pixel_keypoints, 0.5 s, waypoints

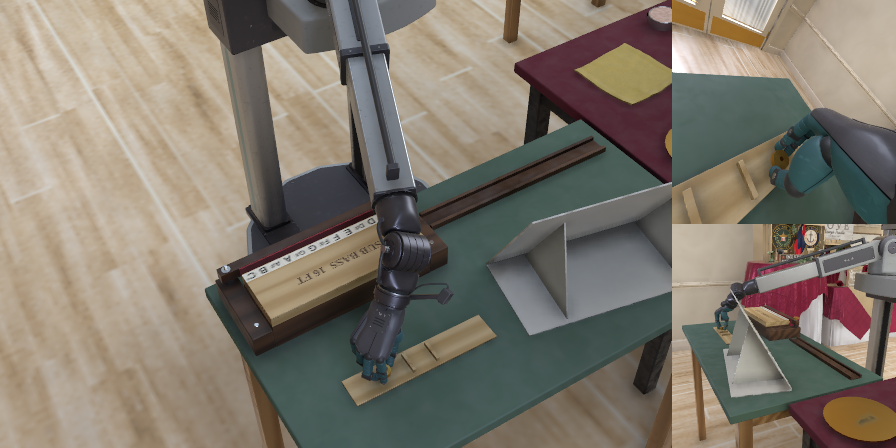R 87 263 1579, 6 70 72, -53 63 -57, 22, tips 15 28 122, 24 64 123, 6 66 123, -9 31 78, -18 32 70. Base. Camera 1334, -7 -70 -71

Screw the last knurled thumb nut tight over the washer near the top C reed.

R545645491550698489543713495t500510498i499495499m500495498r500498492l502499492 B500500500
